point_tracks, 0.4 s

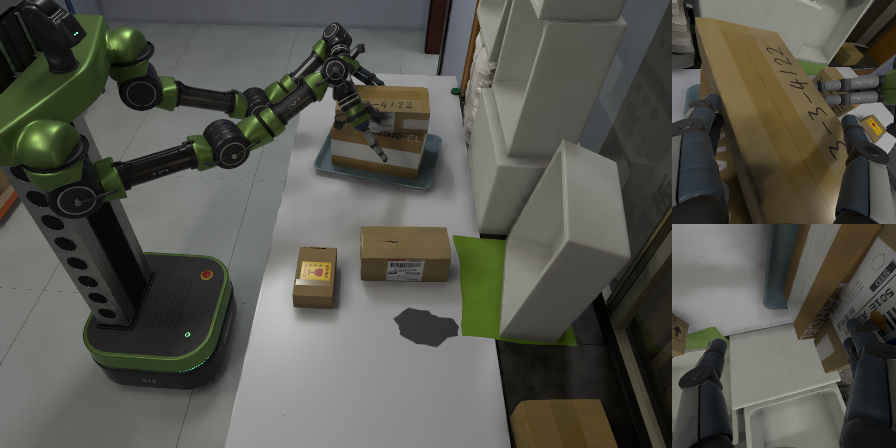R 133 -250 1462, 61 43 67, -1 -84 54, 126, tips 0 -75 146, 12 74 146, -12 75 146. L 104 -401 1553, 62 77 -11, -57 35 -75, 126, tips 0 75 145, 12 -74 146, -12 -74 146. Camera 1845, -1 -69 -73
0: (356.6, 112.8, 1.382)
1: (382.4, 155.9, 1.422)
2: (379.5, 118.1, 1.502)
3: (0.000, -0.075, 0.146)
4: (0.012, 0.074, 0.146)
5: (-0.012, 0.075, 0.146)
10: (344.3, 63.5, 1.567)
11: (356.0, 96.2, 1.498)
12: (380.7, 88.8, 1.608)
13: (0.000, 0.075, 0.145)
14: (0.012, -0.074, 0.146)
15: (-0.012, -0.074, 0.146)

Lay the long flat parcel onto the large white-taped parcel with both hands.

0: (355.9, 113.8, 1.383)
1: (381.9, 156.7, 1.423)
2: (378.5, 119.0, 1.503)
4: (0.012, 0.089, 0.138)
5: (-0.012, 0.099, 0.132)
10: (345.6, 63.5, 1.570)
11: (357.4, 95.4, 1.506)
12: (380.3, 90.0, 1.601)
14: (0.012, -0.053, 0.152)
15: (-0.012, -0.048, 0.153)
